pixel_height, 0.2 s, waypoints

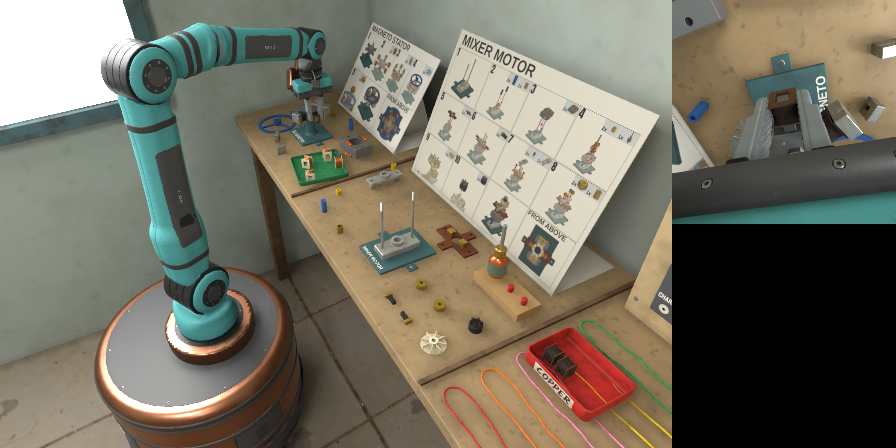R -112 705 1428, 0 100 0, -91 0 -41, 25. Camera 802, -4 63 78, 100 7 0

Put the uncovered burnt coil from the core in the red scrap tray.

R318118100500500500475
